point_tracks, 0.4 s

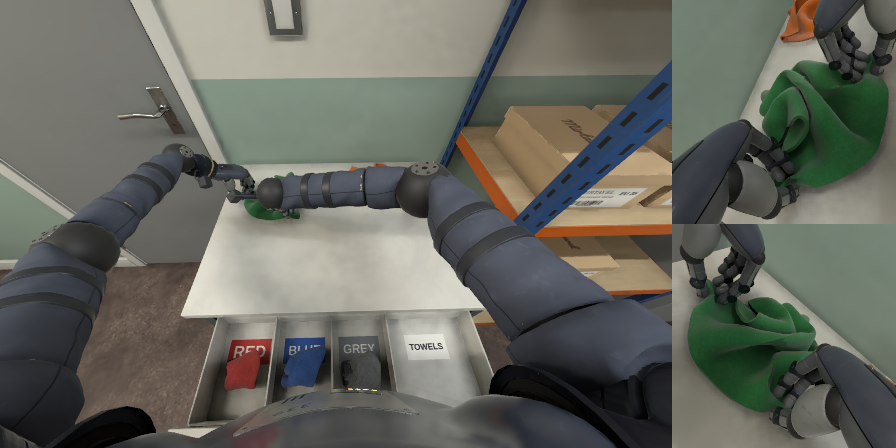R -155 -39 716, 0 58 82, -3 -82 58, 5, tips 14 35 125, 21 59 126, 4 52 125, -12 51 121, -27 56 109. L -307 -100 765, 4 59 80, -77 53 -35, 9, tips 15 -34 124, 21 -58 125, 4 -57 125, -13 -52 122, -27 -56 110. Base. Head -5 52. Camera 1356, 0 -62 -79
0: (278.4, 183.7, 0.618)
1: (285.9, 214.0, 0.708)
2: (286.7, 207.8, 0.723)
3: (0.014, 0.035, 0.125)
4: (0.021, 0.059, 0.126)
5: (0.004, 0.052, 0.125)
6: (-0.012, 0.051, 0.121)
7: (-0.027, 0.056, 0.109)
10: (230.4, 165.5, 0.668)
11: (241.1, 195.6, 0.760)
12: (248.8, 191.6, 0.770)
13: (0.015, -0.034, 0.124)
14: (0.021, -0.058, 0.125)
15: (0.004, -0.057, 0.125)
16: (-0.013, -0.052, 0.122)
17: (-0.027, -0.056, 0.110)
base: (0.000, 0.000, 0.000)
head: (-0.088, 0.907)

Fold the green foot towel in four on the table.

0: (278.7, 183.7, 0.622)
1: (286.2, 213.3, 0.713)
2: (286.8, 208.4, 0.725)
3: (0.015, 0.039, 0.125)
4: (0.021, 0.049, 0.125)
5: (0.004, 0.050, 0.126)
6: (-0.012, 0.047, 0.121)
7: (-0.028, 0.050, 0.109)
10: (231.6, 166.0, 0.672)
11: (243.1, 195.4, 0.765)
12: (248.4, 192.6, 0.772)
13: (0.015, -0.042, 0.125)
14: (0.021, -0.052, 0.125)
15: (0.004, -0.049, 0.125)
16: (-0.013, -0.047, 0.122)
17: (-0.027, -0.049, 0.110)
head: (-0.086, 0.907)
